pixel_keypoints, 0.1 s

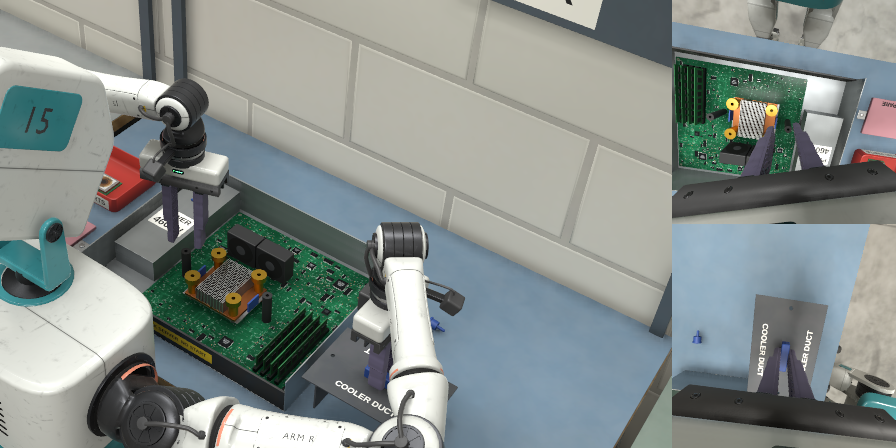R 66 221 1545, -7 75 66, -56 52 -65, 13. L -242 19 1709, -7 75 66, -96 -23 16, 34. Base. Camera 1265, 7 -75 -66

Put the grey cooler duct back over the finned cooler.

R554618486550697484542710490 L342405518328488514360491520 B500500500
